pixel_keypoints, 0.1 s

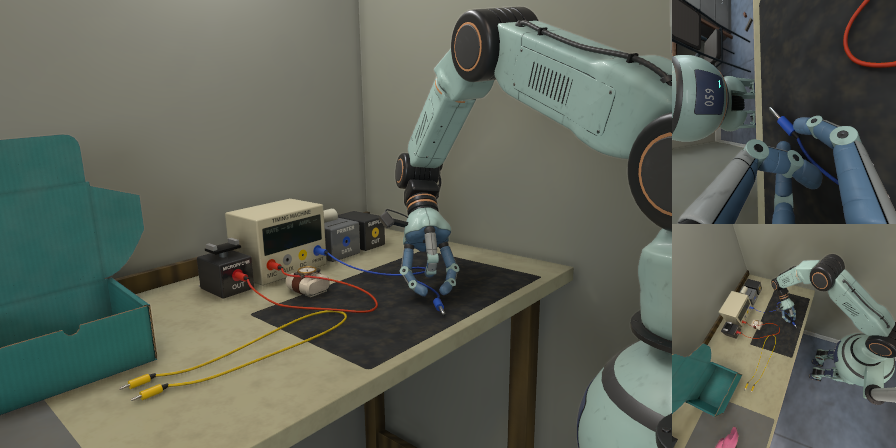R 176 109 984, 5 86 -52, 3 52 86, 31, tips 0 28 102, 18 11 147, -18 10 147. Base. Camera 391, -5 -97 -24

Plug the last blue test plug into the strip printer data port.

R591512498601590501598605496t500500500i500500500m500500500 B500500500
